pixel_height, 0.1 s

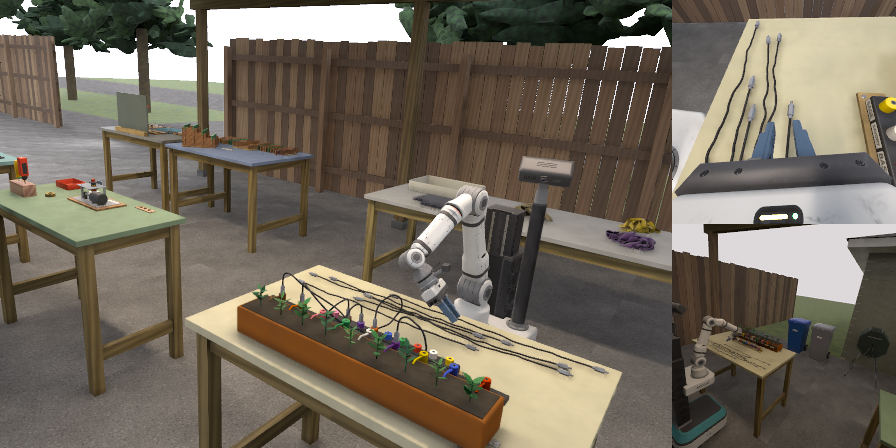R 424 728 1453, 64 69 -34, -47 0 -88, 25. Base. Camera 816, 2 29 96, 100 -6 0

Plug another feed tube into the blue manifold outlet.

R455322070497513496500
